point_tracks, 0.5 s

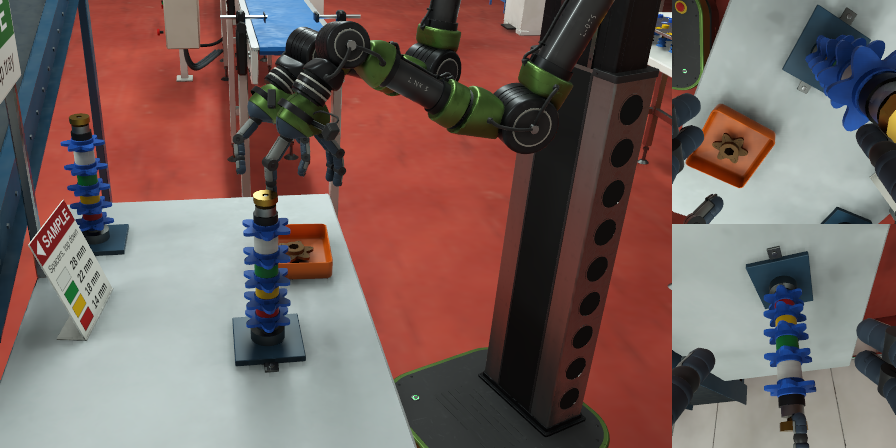R -118 -105 1387, 0 99 -13, 100 1 4, 94, tips 0 -56 145, 12 55 146, -12 55 146. L -56 -69 1264, -3 89 46, -84 23 -49, 103, tips 0 58 147, 12 -62 147, -12 -62 147. Base. Camera 809, 3 -89 -46
0: (271.6, 102.1, 1.403)
1: (239.5, 165.3, 1.385)
2: (301.8, 166.0, 1.389)
3: (0.000, -0.056, 0.145)
4: (0.012, 0.055, 0.146)
5: (-0.012, 0.055, 0.146)
10: (302.1, 113.2, 1.209)
11: (268.8, 189.4, 1.234)
12: (332.5, 174.6, 1.294)
13: (0.000, 0.058, 0.147)
14: (0.012, -0.062, 0.147)
15: (-0.012, -0.062, 0.147)
base: (0.000, 0.000, 0.000)

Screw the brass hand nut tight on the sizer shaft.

0: (271.5, 102.6, 1.401)
1: (239.2, 166.0, 1.383)
2: (301.9, 166.7, 1.388)
10: (305.9, 115.5, 1.202)
11: (271.4, 192.7, 1.225)
12: (337.3, 176.5, 1.290)
13: (0.000, 0.064, 0.145)
base: (0.000, 0.000, 0.001)
